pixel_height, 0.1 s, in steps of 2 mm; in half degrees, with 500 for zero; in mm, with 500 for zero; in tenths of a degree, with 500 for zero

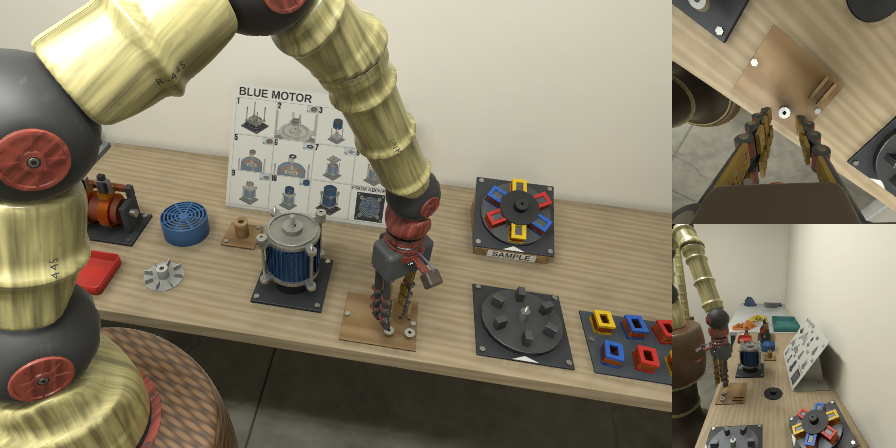R 134 732 591, 0 100 0, 86 0 51, 32. Base. Camera 1614, 3 66 75, 100 -4 0

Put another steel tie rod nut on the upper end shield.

R390314434 B500500500
